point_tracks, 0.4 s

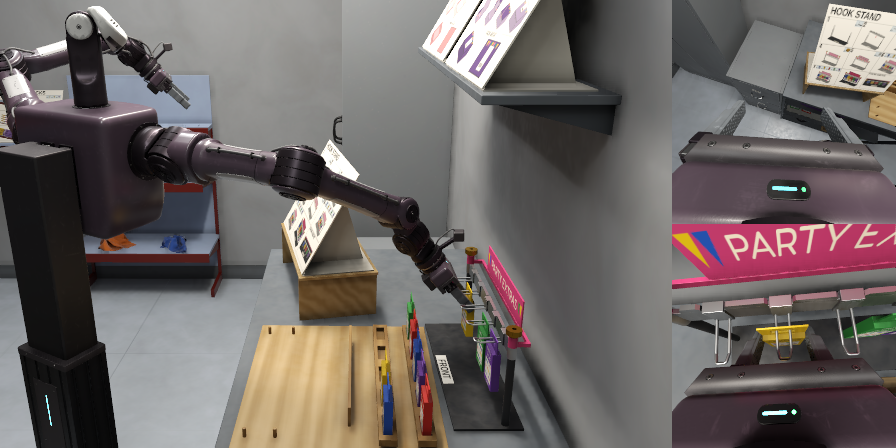R 305 178 1534, 65 72 25, 0 33 -94, 57. L -464 -378 2020, 68 62 39, 23 33 -92, 110. Base. Camera 827, 0 -94 -33
0: (433.9, 263.4, 1.504)
1: (462.3, 292.2, 1.570)
2: (468.5, 306.8, 1.497)
10: (153.7, 72.6, 1.973)
11: (184.9, 103.6, 1.961)
12: (183.9, 97.1, 2.080)
base: (0.000, 0.000, 0.000)

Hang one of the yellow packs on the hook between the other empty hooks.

0: (437.1, 264.1, 1.504)
1: (465.6, 293.2, 1.569)
2: (471.7, 307.1, 1.499)
10: (153.6, 72.6, 1.973)
11: (184.8, 103.6, 1.961)
12: (183.8, 97.1, 2.080)
